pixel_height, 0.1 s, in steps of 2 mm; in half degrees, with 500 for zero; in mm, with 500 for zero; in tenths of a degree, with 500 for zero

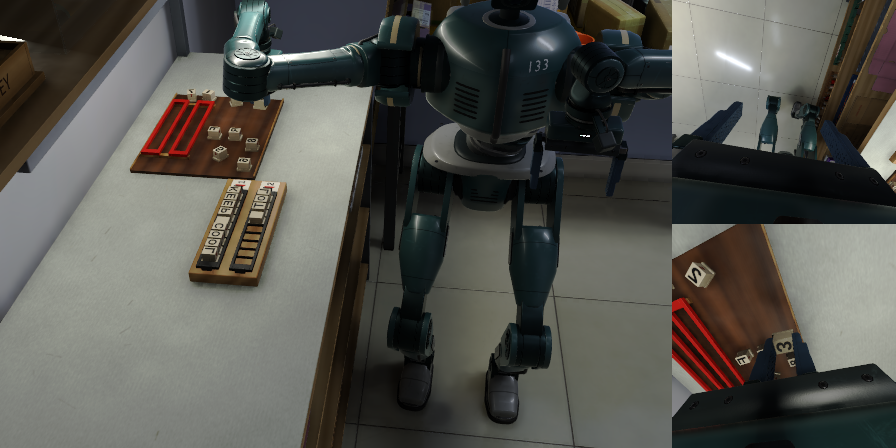R -191 872 1591, -1 100 0, 97 1 -26, 24. L 378 721 1016, 0 100 0, -98 0 19, 110. Base. Camera 1790, -1 62 79, 100 1 0

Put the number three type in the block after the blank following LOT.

R258103465500457500488 L571183535 B500500500
